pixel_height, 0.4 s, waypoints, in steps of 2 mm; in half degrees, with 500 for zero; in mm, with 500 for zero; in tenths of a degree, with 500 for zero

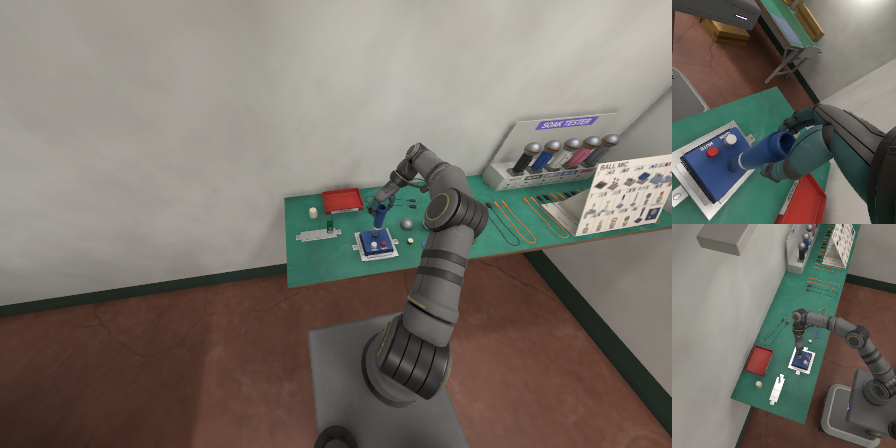R 159 588 537, 0 100 0, -92 0 -38, 49, tips 12 9 104, 20 70 105, 5 70 105. Base. Camera 1557, 0 78 63, 100 0 0

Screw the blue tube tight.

R380210484500500500490t500505500i500495500m500495500 B500500500
